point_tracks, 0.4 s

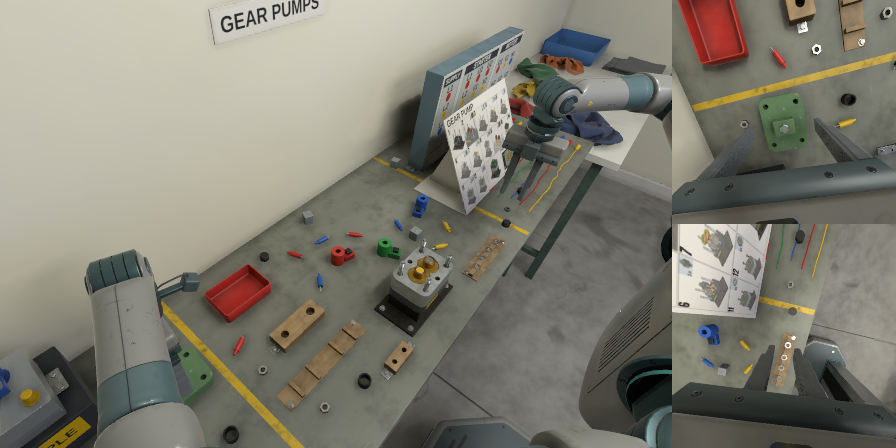R 462 -85 995, -4 72 69, 81 43 -40, 35. L -311 264 711, -4 72 69, 69 52 -51, 110. Base. Camera 777, 4 -72 -69
0: (530.0, 151.1, 0.912)
1: (501.7, 186.3, 1.006)
2: (522.5, 194.5, 0.984)
10: (149.4, 330.6, 0.628)
11: (185.4, 390.5, 0.678)
12: (152.9, 340.7, 0.744)
base: (0.000, 0.000, 0.000)

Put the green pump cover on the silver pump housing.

0: (530.0, 151.1, 0.912)
1: (501.7, 186.3, 1.006)
2: (522.6, 194.5, 0.984)
10: (150.6, 337.0, 0.639)
11: (186.6, 395.2, 0.690)
12: (153.4, 346.4, 0.755)
